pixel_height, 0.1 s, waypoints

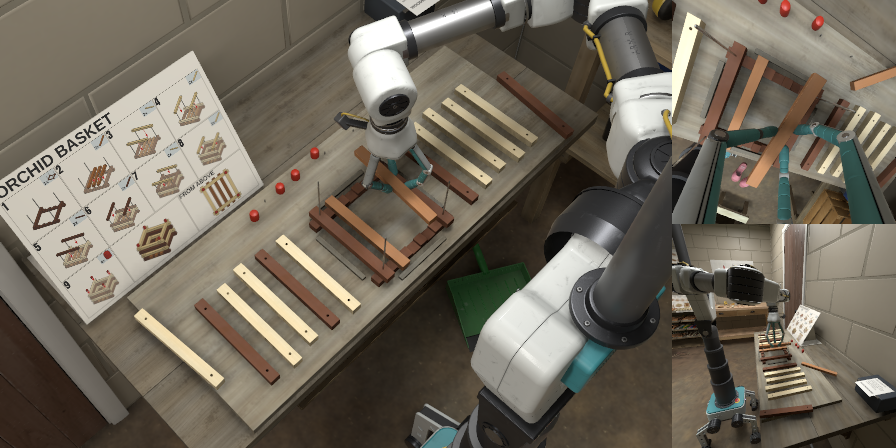R 94 1151 794, 11 99 10, 74 -15 65, 26, tips 0 -17 198, 17 11 200, -18 11 199. Base. Camera 1264, -1 85 52, 100 1 0

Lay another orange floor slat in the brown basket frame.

R397194066500493499485t500514495i495488497m505488497 B500500500
